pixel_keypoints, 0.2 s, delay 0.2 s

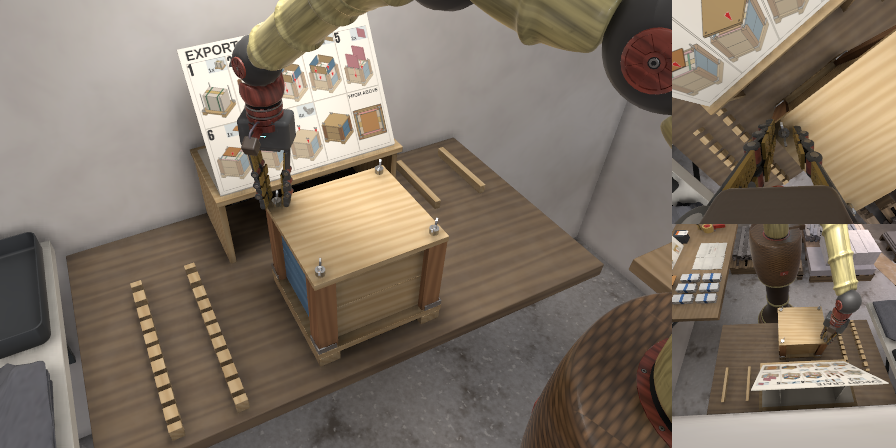R -117 -56 1055, 3 74 67, 98 10 -15, 28. Base. Camera 917, -3 -74 -67

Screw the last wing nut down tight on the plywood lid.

R433371493425448494452451493 B500500500
